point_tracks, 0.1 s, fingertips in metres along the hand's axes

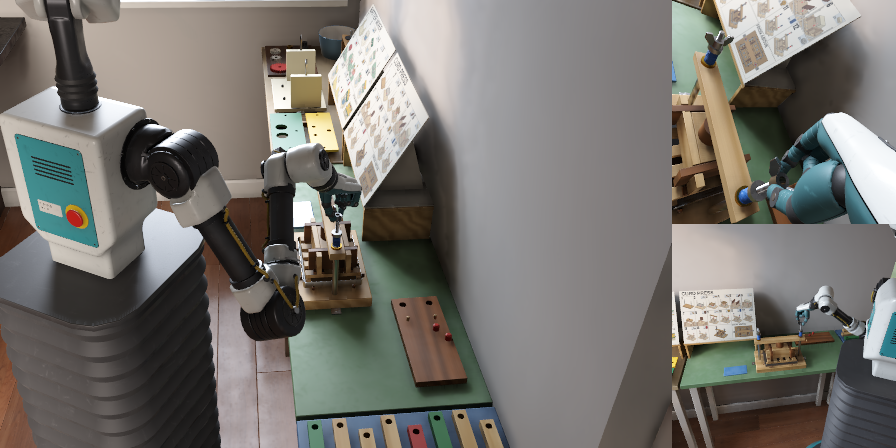R 1 -22 1670, 2 80 60, 62 -48 62, 3, tips 15 35 124, 16 61 125, 6 45 63, -10 43 56, -22 42 50. Base. Camera 1195, 3 -82 -57
0: (334.5, 168.4, 1.598)
1: (332.5, 215.6, 1.662)
2: (338.7, 210.8, 1.677)
3 thumb: (0.015, 0.035, 0.124)
4 index: (0.016, 0.061, 0.125)
5 middle: (0.006, 0.045, 0.063)
6 ring: (-0.010, 0.043, 0.056)
7 little: (-0.022, 0.042, 0.050)
base: (0.000, 0.000, 0.000)

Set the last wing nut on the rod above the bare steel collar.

0: (334.5, 169.4, 1.599)
1: (332.8, 216.1, 1.665)
2: (338.3, 211.9, 1.677)
3 thumb: (0.016, 0.046, 0.120)
4 index: (0.018, 0.048, 0.121)
7 little: (-0.021, 0.042, 0.050)
